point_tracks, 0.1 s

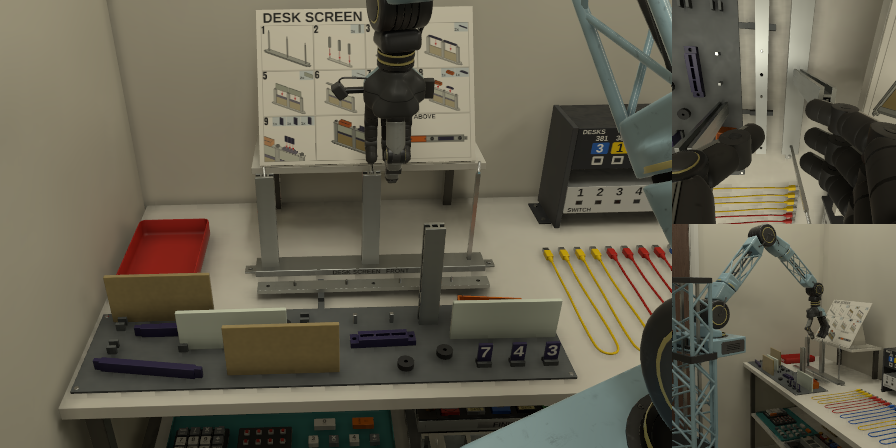R 95 -111 1155, 0 80 60, -4 -59 80, 39, tips 0 -31 176, 30 29 178, 0 31 178, -30 29 178. Base. Camera 761, -1 -86 -52
0: (392.6, 96.9, 1.084)
1: (391.0, 168.6, 1.131)
2: (387.5, 151.2, 1.179)
3: (0.000, -0.031, 0.176)
4: (0.030, 0.029, 0.178)
5: (0.000, 0.031, 0.178)
6: (-0.030, 0.029, 0.178)
base: (0.000, 0.000, 0.000)

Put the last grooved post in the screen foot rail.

0: (411.3, 108.5, 1.046)
1: (409.0, 182.1, 1.094)
2: (404.7, 164.0, 1.141)
3: (0.000, -0.032, 0.176)
5: (0.000, 0.030, 0.178)
